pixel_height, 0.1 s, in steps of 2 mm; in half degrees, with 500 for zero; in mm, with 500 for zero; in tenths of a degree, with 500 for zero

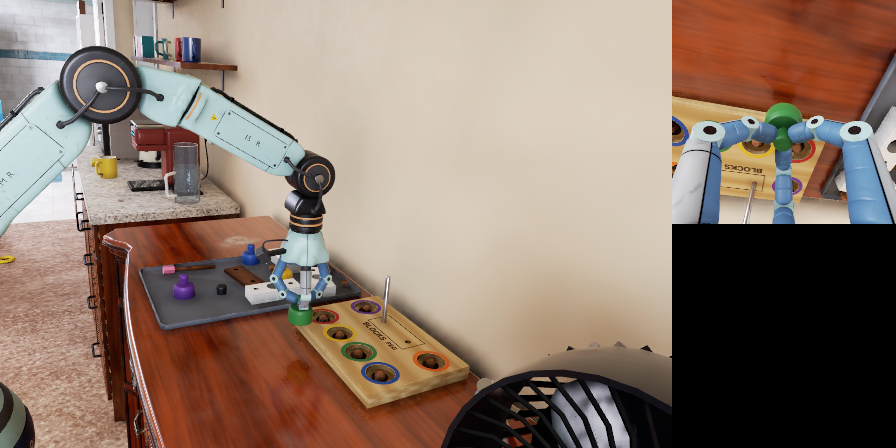R -39 435 871, -1 100 0, -16 0 99, 13, tips 0 -16 131, 13 6 132, -12 7 132. Base. Camera 1480, 2 30 95, 100 -6 0

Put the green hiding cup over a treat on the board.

R327310524501502499487t500505497i491496494m510495493 B500500500
